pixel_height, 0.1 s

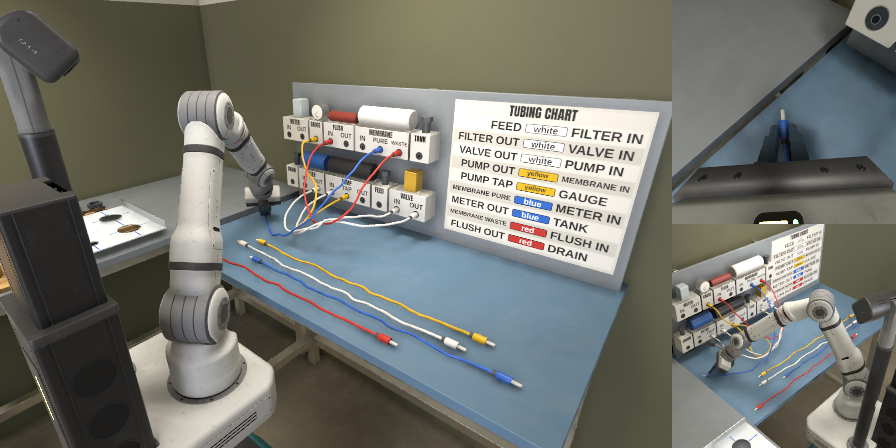R -256 515 1299, -9 80 60, 99 0 15, 13. Camera 531, -1 40 92, 100 2 0

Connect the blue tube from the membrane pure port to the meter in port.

R264210018501501500487
